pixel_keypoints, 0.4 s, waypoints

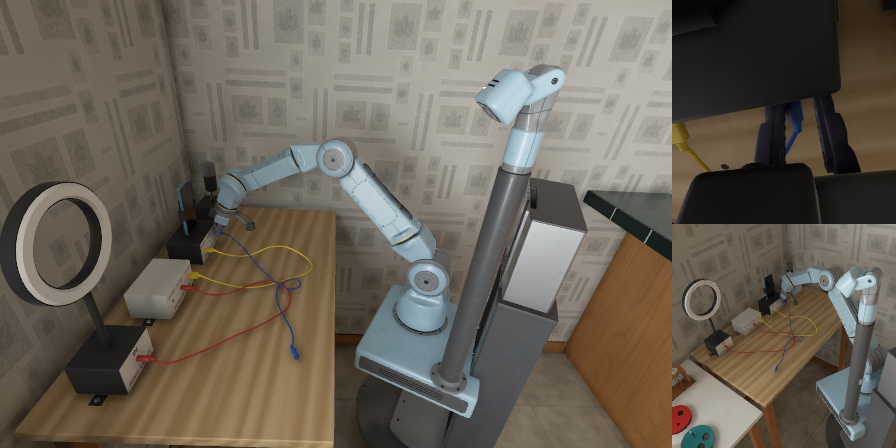R -385 27 1107, -45 75 50, 1 -55 83, 21. Base. Camera 631, 5 -87 -49

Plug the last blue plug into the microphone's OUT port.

R398458464386512457388499465 B500500500
